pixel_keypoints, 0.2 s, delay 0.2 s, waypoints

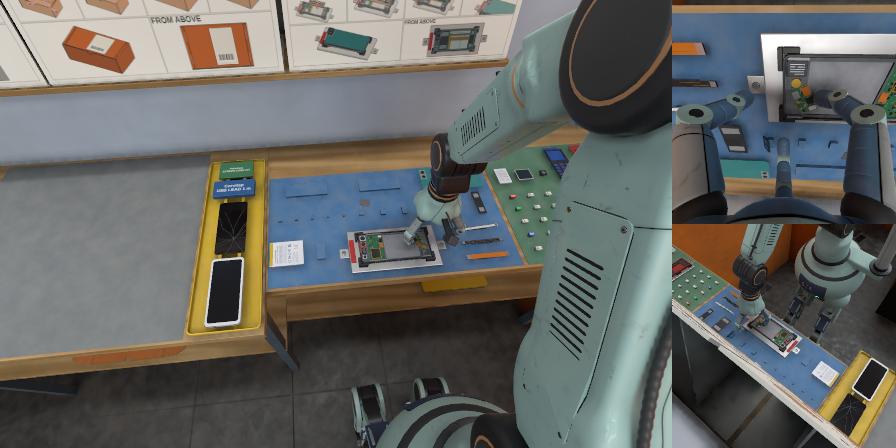R 212 12 736, 4 51 86, -91 -33 24, 77, tips 0 -47 146, 40 23 147, -40 23 147. Base. Camera 1488, 0 -53 -85

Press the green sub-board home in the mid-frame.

R603460503610515504572495501t500500500i500500500m500500500 B500500500
